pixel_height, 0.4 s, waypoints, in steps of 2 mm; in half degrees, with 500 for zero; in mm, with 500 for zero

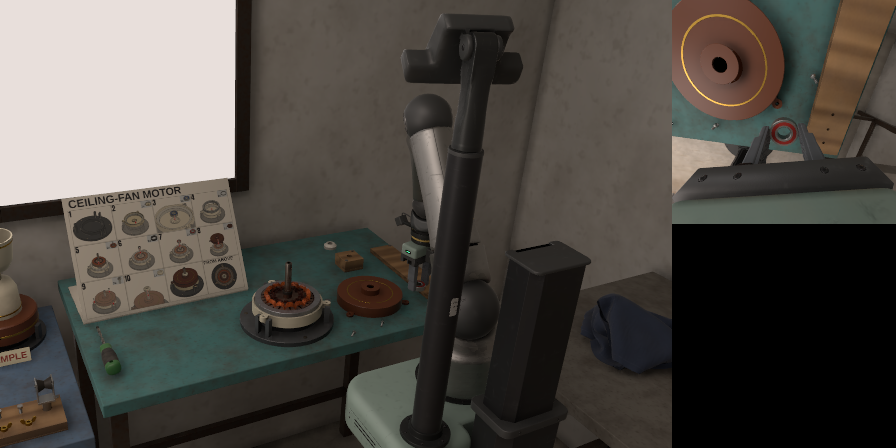R 269 877 1607, 1 100 0, 73 -1 68, 39. Camera 1748, 3 41 91, 100 -6 0

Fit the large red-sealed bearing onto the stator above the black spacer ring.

R363265466500500500490
